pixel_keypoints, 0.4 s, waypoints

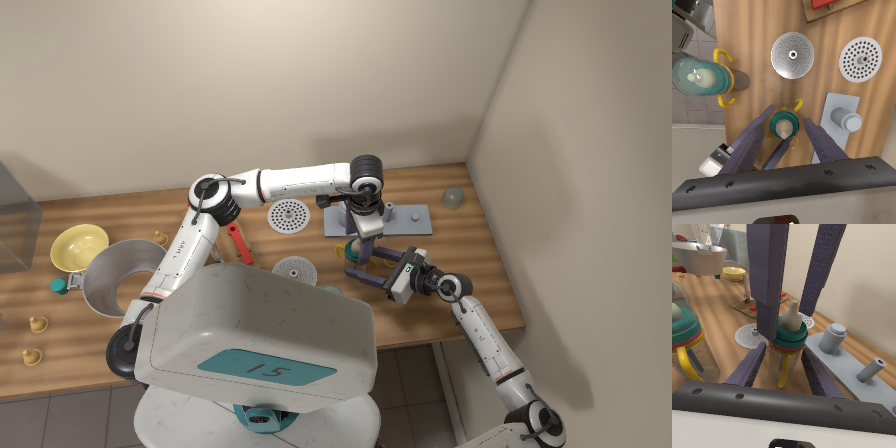R 55 91 1193, -76 -17 62, 54 -69 47, 66. L 50 49 1135, -3 55 84, -32 -80 51, 75. Base. Camera 1139, 3 -54 -84

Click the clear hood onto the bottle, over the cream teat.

R585577445531579448549539449 L509483440499503447513555444 B500500500
